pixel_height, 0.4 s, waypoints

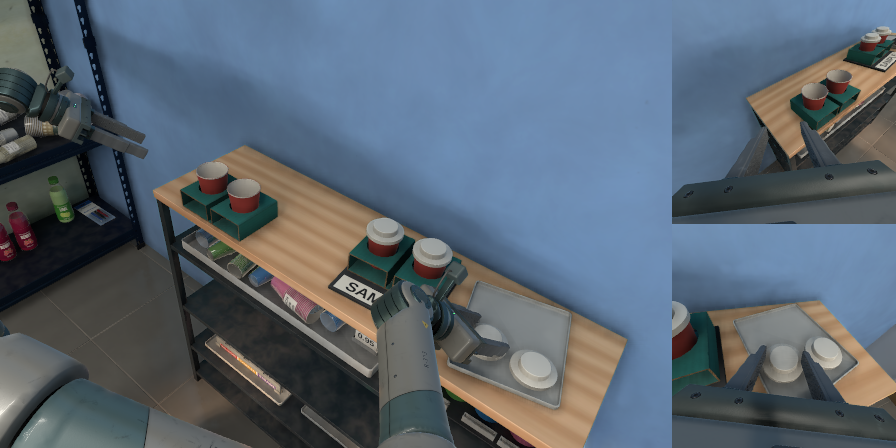R 309 692 567, 71 60 36, 45 0 -89, 64. L -416 595 997, 75 59 29, 36 0 -93, 60. Base. Camera 724, 4 63 78, 100 -6 0

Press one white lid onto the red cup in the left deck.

R486333031500500500483 L139144129500500500500 B500500500
